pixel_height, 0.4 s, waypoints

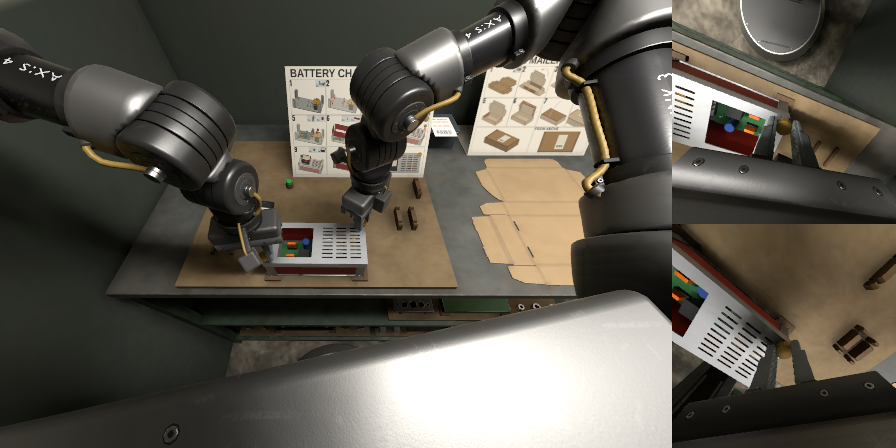R 60 429 309, 0 100 0, 58 0 81, 20. L -153 428 220, 0 100 0, -99 0 -16, 20. Base. Head -11 55. Camera 544, 0 82 57, 100 0 0

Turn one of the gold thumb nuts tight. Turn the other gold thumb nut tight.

R361220115499527500495 L261254116500527500494 B500500500
